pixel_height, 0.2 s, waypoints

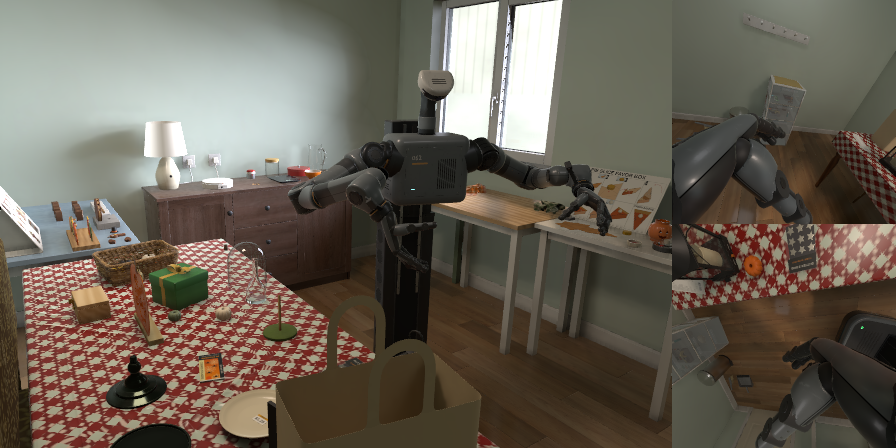R 238 407 1246, 96 15 -25, -14 99 4, 96, tips 17 -13 122, 29 106 123, 6 107 125, -18 107 121. L 755 406 1503, -61 63 -49, -63 -1 77, 96, tips 17 13 122, 29 -106 123, 6 -107 125, -18 -107 121. Base. Camera 715, 0 27 96, 100 -1 0

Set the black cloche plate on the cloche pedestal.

R426246307500500500500t500500500i500500500m500500500r500500500 L580220309500500500500t500500500m500500500 B695482389
